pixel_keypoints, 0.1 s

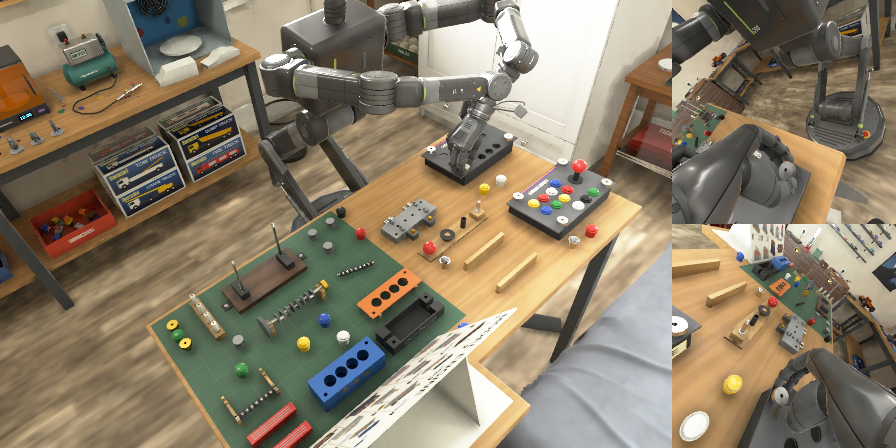R 356 -159 1349, 10 71 70, -77 50 -40, 20, tips 13 27 125, 24 62 125, 6 63 125, -10 44 55, -22 42 51. L 425 -320 1502, 10 70 70, 99 -13 -1, 18, tips 15 -30 124, 24 -62 126, 5 -63 126, -11 -43 55, -22 -42 51. Base. Camera 1735, -10 -70 -70

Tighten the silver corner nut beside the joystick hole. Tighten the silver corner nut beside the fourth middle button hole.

R631358500633407502621419499t500500500i500503500m500503500r500500500l500500500 L641290500645342500629344500t500501499i500499499m500499499r500500500l501501501
